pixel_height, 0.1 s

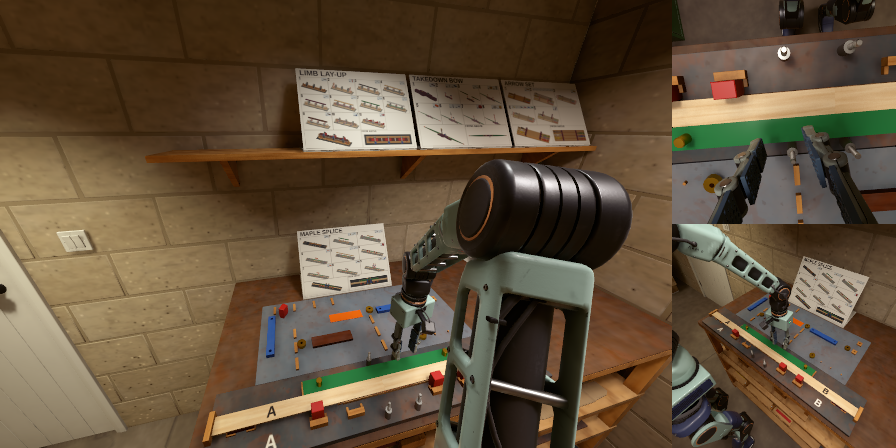R 199 581 455, 0 100 0, -92 0 -39, 46. Base. Camera 691, 0 39 92, 100 0 0

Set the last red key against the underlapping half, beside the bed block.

R387339109500489500500 B500500500
